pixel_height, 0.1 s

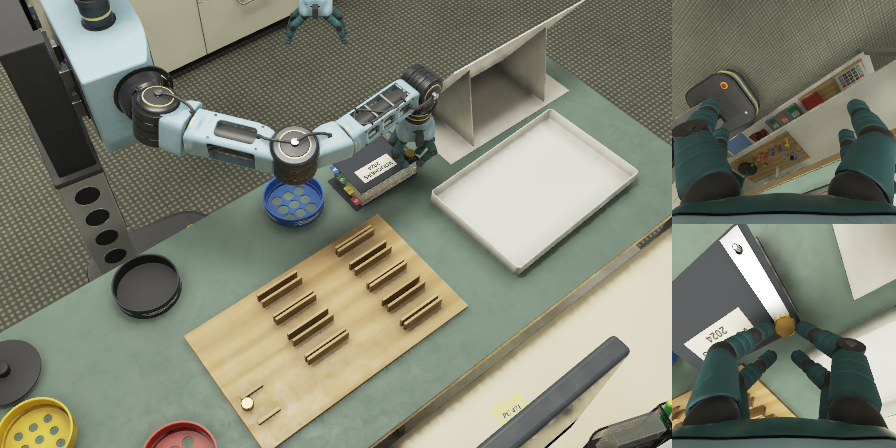R 170 1213 1053, 0 100 0, 99 0 12, 22, tips 18 -17 131, 19 20 131, -19 16 131, -19 -16 131. L -53 1191 1443, 0 100 1, 100 0 1, 112, tips 19 72 127, 19 -72 127, -19 -72 127, -19 73 127. Base. Camera 1297, 0 81 58, 100 0 0

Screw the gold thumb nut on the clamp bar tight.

R410156084500507500478t500523490i500465483m500471484r500529484 L315035107t500501500i500500500m500500500r500500500 B500500500
